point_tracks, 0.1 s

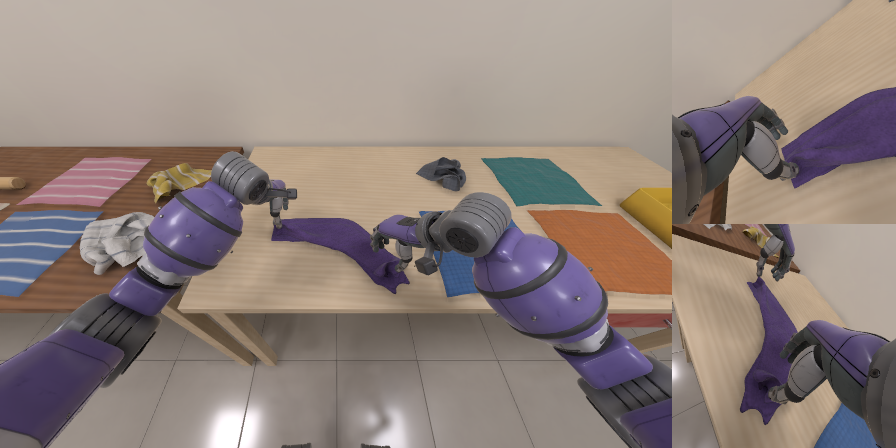R 118 73 506, 0 67 74, -57 -61 55, 51, tips 15 14 125, 21 80 126, 4 80 125, -12 81 122. L -146 -25 596, 0 67 75, 0 75 -67, 50, tips 14 -14 124, 21 -79 125, 4 -79 126, -13 -80 121. Base. Head 0 48. Camera 1290, 0 -67 -74
0: (398.7, 219.2, 0.416)
1: (398.6, 266.6, 0.487)
2: (376.6, 244.9, 0.525)
3: (0.015, 0.014, 0.125)
4: (0.021, 0.080, 0.126)
5: (0.004, 0.080, 0.125)
6: (-0.012, 0.081, 0.122)
10: (270.6, 176.4, 0.506)
11: (278.0, 223.3, 0.572)
12: (282.3, 204.4, 0.619)
13: (0.014, -0.014, 0.124)
14: (0.021, -0.079, 0.125)
15: (0.004, -0.079, 0.126)
16: (-0.013, -0.080, 0.121)
base: (0.000, 0.000, 0.000)
head: (0.002, 0.837)

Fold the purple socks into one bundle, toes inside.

0: (397.7, 222.4, 0.423)
1: (399.2, 270.2, 0.491)
2: (374.9, 245.9, 0.534)
3: (0.015, 0.008, 0.125)
4: (0.021, 0.085, 0.126)
5: (0.004, 0.086, 0.125)
6: (-0.012, 0.086, 0.122)
10: (270.6, 176.5, 0.506)
11: (278.0, 223.4, 0.572)
12: (282.4, 204.4, 0.619)
13: (0.015, -0.014, 0.124)
15: (0.004, -0.080, 0.126)
